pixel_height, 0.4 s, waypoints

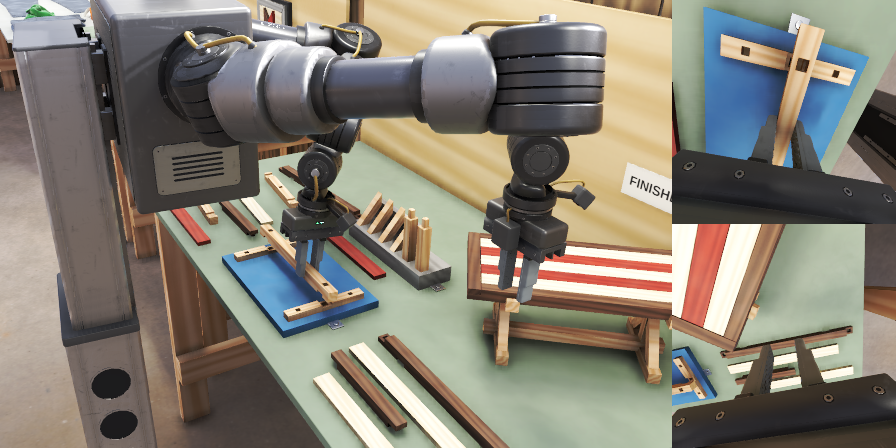R 262 510 797, 0 100 0, 49 0 -87, 28. L -48 651 1077, -12 99 -6, -86 -13 -49, 19. Base. Camera 714, 0 46 89, 100 -1 0

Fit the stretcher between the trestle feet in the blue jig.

R514285204500500500500 L306271057500500500481 B500500500
